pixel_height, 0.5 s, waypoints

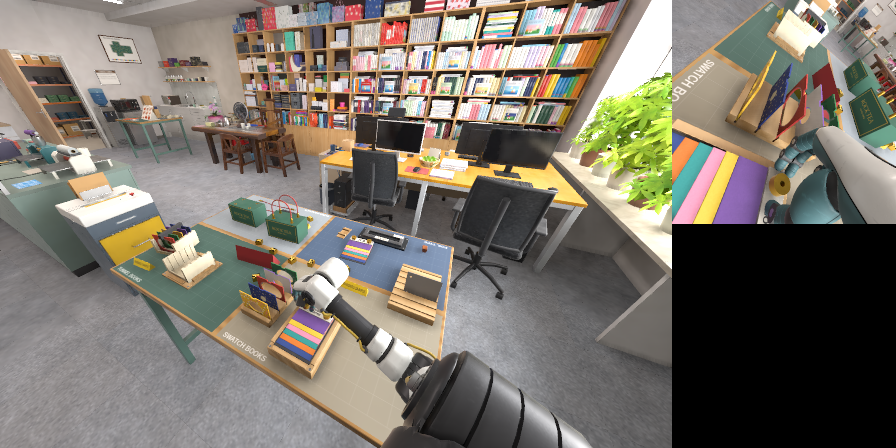R -100 636 492, 1 100 0, -78 0 62, 33, tips 15 23 124, 24 71 125, 6 71 125, -10 41 63, -22 39 57. Base. Head -46 32. Camera 712, 0 54 84, 100 0 0

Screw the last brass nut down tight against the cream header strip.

R305303077499389500500t500500500i500500500m500500500r500500503l500500502 B500500500 E501500
